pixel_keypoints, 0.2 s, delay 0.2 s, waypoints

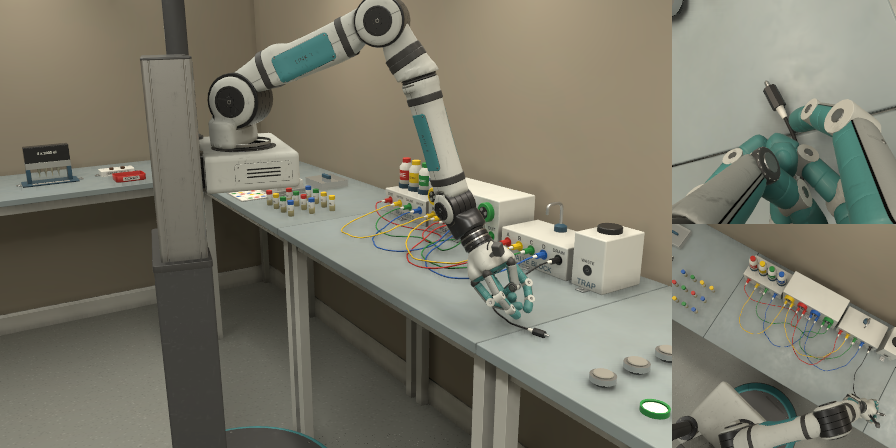R 367 175 1326, 46 85 -25, -50 48 72, 18, tips 0 30 93, 20 -7 146, -2 -7 133, 8 -12 111, -20 -7 146. Base. Camera 578, -3 -96 -27

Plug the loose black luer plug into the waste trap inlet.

R651553497690624496674636499t500497504i501500500m499499500r503497493l499500500 B500500500
